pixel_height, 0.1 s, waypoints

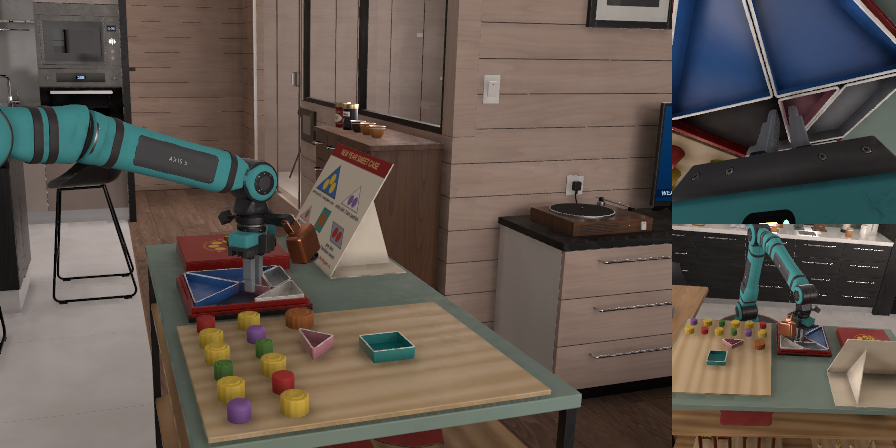R -168 477 1480, 0 100 0, 46 0 89, 14. Camera 512, 0 23 97, 100 -1 0

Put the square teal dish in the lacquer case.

R253277050500500501500
